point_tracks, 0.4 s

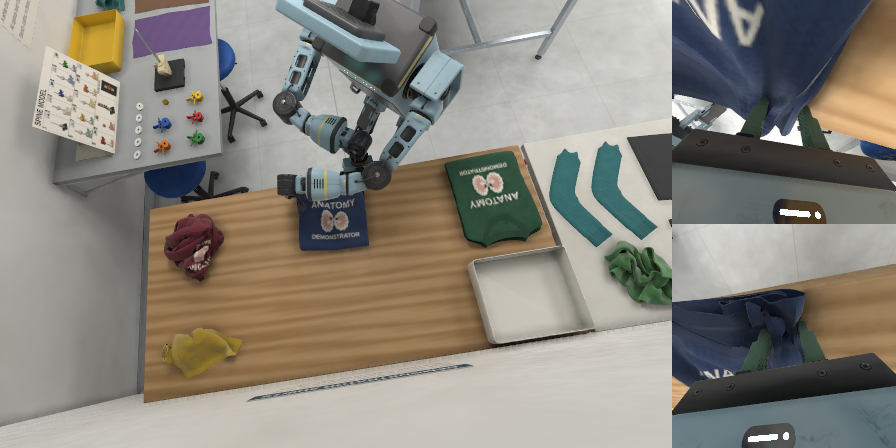R 82 -172 1377, -1 53 85, 99 -14 10, 38. L -140 -143 1387, 14 -4 99, -97 20 15, 42. Base. Camera 1270, -9 -32 -94
0: (357.4, 160.0, 1.275)
1: (348.3, 181.2, 1.374)
2: (362.4, 179.4, 1.380)
10: (292.8, 185.8, 1.269)
11: (293.3, 189.5, 1.392)
12: (307.9, 186.2, 1.383)
base: (0.000, 0.000, 0.000)

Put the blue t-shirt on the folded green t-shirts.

0: (354.1, 161.0, 1.278)
1: (349.1, 181.6, 1.379)
2: (356.0, 180.7, 1.381)
10: (296.3, 185.8, 1.271)
11: (299.9, 188.7, 1.392)
12: (307.2, 187.0, 1.388)
